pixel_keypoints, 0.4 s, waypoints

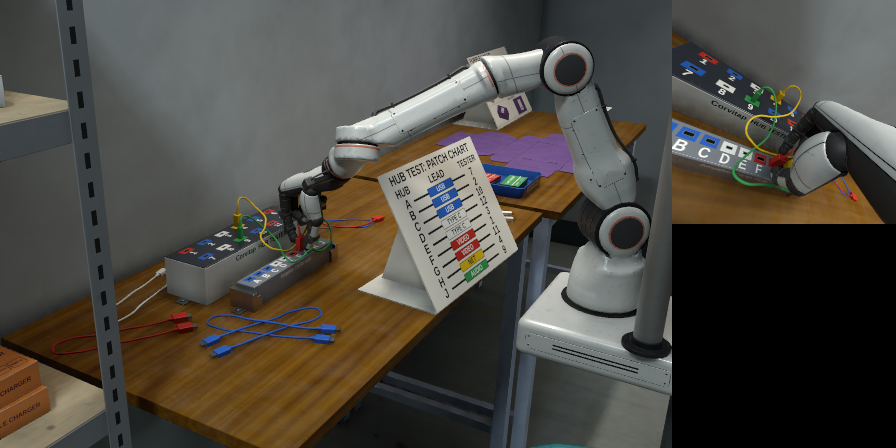R -77 31 1614, -4 88 47, -69 -37 62, 12, tips 22 43 177, 22 90 178, 9 61 111, -14 57 94, -31 55 84. Base. Camera 1560, 1 -93 -36

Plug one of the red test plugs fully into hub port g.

R461429490465508492457501489t500501500i499500499m500500495r500501499l500500500 B500500500
